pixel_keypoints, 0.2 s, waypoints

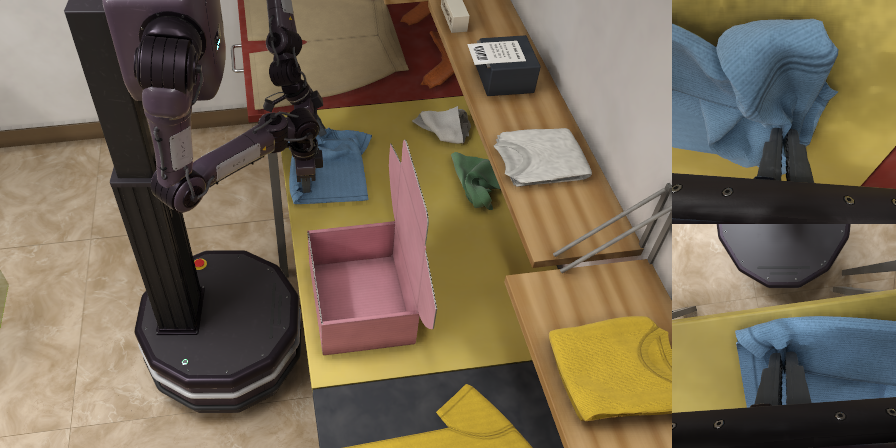R -77 -98 1923, 1 66 75, -9 -75 66, 4. L -40 -259 2038, 44 63 64, -7 -68 73, 4. Base. Camera 1397, -1 -66 -75

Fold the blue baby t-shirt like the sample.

R467394501470451499469437502 L464311500484353502485364498 B500500500
